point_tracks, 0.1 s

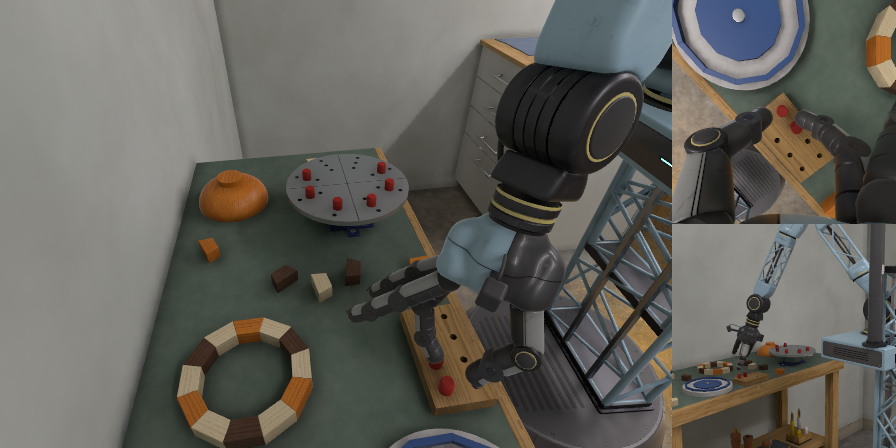R 141 154 440, -20 89 41, -84 -37 40, 26, tips 0 -26 176, 30 122 159, 0 23 178, -30 124 157. Base. Camera 490, -1 -78 -63
0: (494.9, 268.8, 0.391)
1: (476.0, 366.3, 0.431)
2: (437.7, 346.1, 0.450)
3: (0.000, -0.026, 0.176)
4: (0.030, 0.122, 0.159)
5: (0.000, 0.023, 0.178)
6: (-0.030, 0.124, 0.157)
base: (0.000, 0.000, 0.000)

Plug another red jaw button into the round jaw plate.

0: (492.4, 278.4, 0.399)
1: (474.1, 373.8, 0.438)
2: (436.1, 353.6, 0.457)
4: (0.030, 0.126, 0.156)
